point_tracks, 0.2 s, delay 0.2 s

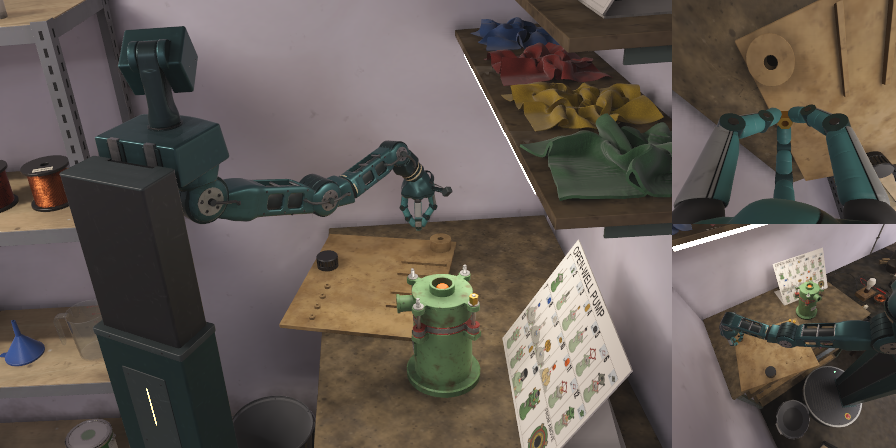R 233 -2 1991, 8 88 47, -91 26 -33, 11, tips 0 -12 152, 13 7 152, -12 7 152. Base. Camera 1041, -8 -88 -47
0: (416.7, 183.9, 1.934)
1: (422.4, 220.9, 1.996)
2: (412.9, 223.7, 1.986)
3: (0.000, -0.012, 0.152)
4: (0.013, 0.007, 0.152)
5: (-0.012, 0.007, 0.152)
base: (0.000, 0.000, 0.000)

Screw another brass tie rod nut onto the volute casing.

0: (416.4, 174.1, 1.920)
1: (420.5, 212.1, 1.980)
2: (414.3, 213.9, 1.973)
3: (0.000, -0.003, 0.147)
4: (0.000, 0.000, 0.144)
5: (0.000, -0.001, 0.144)
